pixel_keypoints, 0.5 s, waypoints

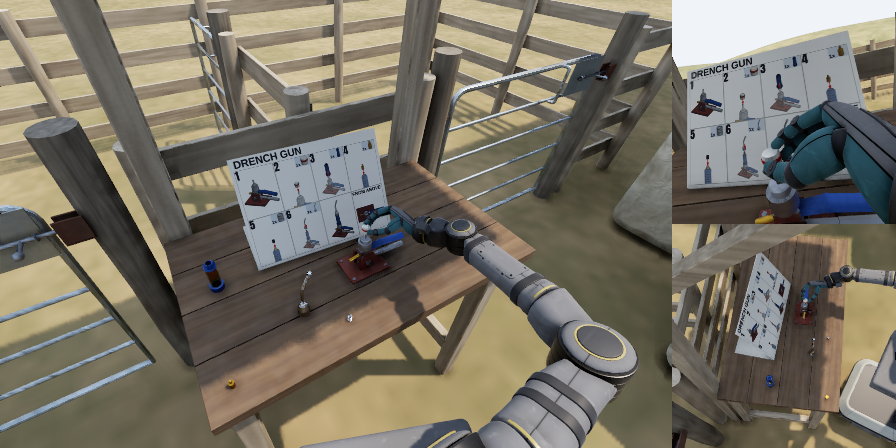R 84 7 822, -89 37 28, -15 -80 59, 12, tips 13 26 104, 18 52 105, 4 49 105. Base. Camera 710, 0 -73 -68

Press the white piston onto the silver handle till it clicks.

R578474498533507503531496494t499500500i501499500m499499500 B500500500
